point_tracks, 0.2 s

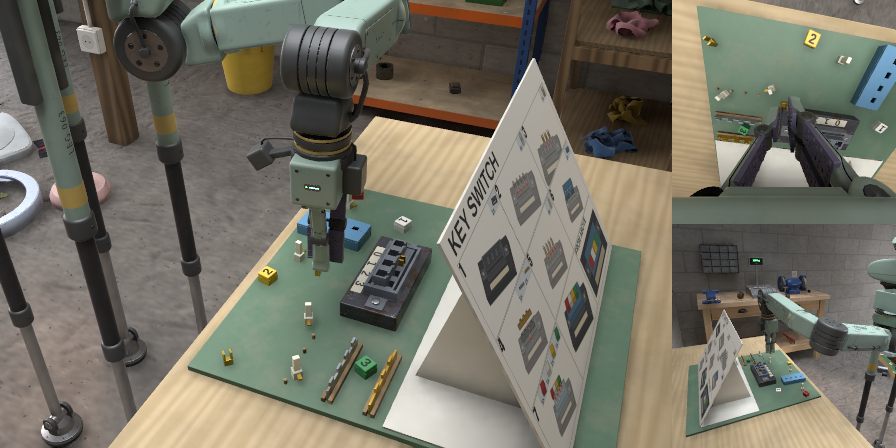R -15 35 862, 0 81 59, 25 -57 78, 10. Base. Camera 642, -1 -81 -59
0: (321.9, 166.9, 0.791)
1: (319.2, 259.4, 0.850)
2: (325.7, 244.5, 0.874)
base: (0.000, 0.000, 0.000)

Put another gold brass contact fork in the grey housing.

0: (375.9, 159.4, 0.806)
1: (370.4, 248.2, 0.869)
2: (375.4, 238.7, 0.884)
